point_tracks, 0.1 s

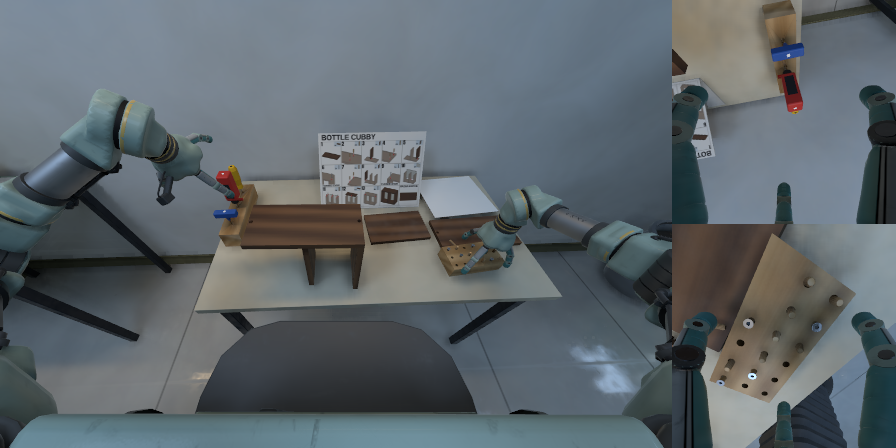R 465 105 731, 0 66 75, 16 75 -65, 142, tips 0 -82 147, 71 41 146, -71 41 147. L -340 -130 568, -10 7 99, -92 37 -12, 142, tips 0 89 143, 77 -44 143, -76 -44 143. Base. Head 0 49. Camera 685, 0 -66 -76
0: (497.8, 232.3, 0.640)
1: (464.4, 235.8, 0.783)
2: (492.8, 277.7, 0.678)
3: (0.000, -0.082, 0.147)
4: (0.071, 0.041, 0.146)
5: (-0.071, 0.041, 0.147)
10: (171.7, 154.0, 0.449)
11: (168.9, 182.9, 0.559)
12: (232.3, 160.9, 0.578)
13: (0.000, 0.089, 0.143)
14: (0.077, -0.044, 0.143)
15: (-0.076, -0.044, 0.143)
base: (0.000, 0.000, 0.000)
head: (0.001, 0.852)

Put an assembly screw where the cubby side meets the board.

0: (494.2, 236.8, 0.655)
1: (462.1, 239.3, 0.798)
2: (489.3, 280.9, 0.694)
3: (0.000, -0.083, 0.146)
4: (0.072, 0.042, 0.146)
5: (-0.072, 0.042, 0.146)
10: (171.7, 154.0, 0.449)
11: (169.0, 182.9, 0.559)
12: (232.3, 160.9, 0.578)
14: (0.077, -0.045, 0.143)
